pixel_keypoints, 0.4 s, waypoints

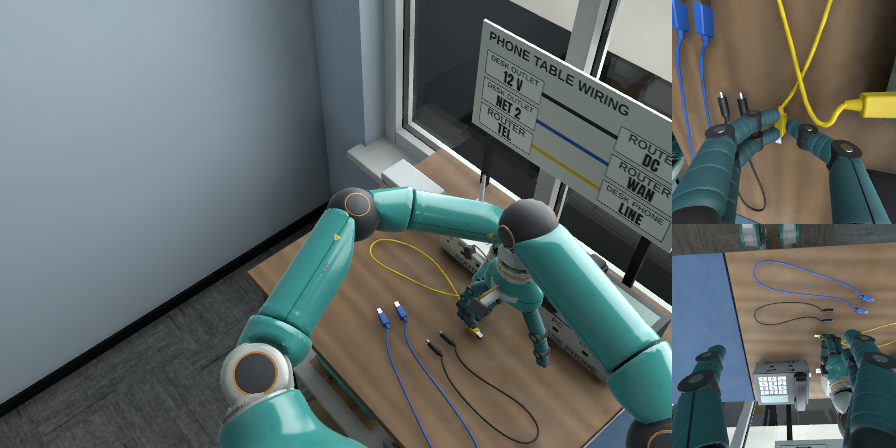R 260 156 1027, 7 65 76, -62 -57 54, 126, tips 0 -75 146, 12 74 147, -12 74 147. L 279 186 1331, -20 76 62, 83 -21 52, 5, tips 0 11 144, 12 -12 145, -12 -11 145. Base. Camera 1175, -7 -65 -76

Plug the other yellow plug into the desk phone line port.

L658578501643637502632645500t500504502i500498502m500497502
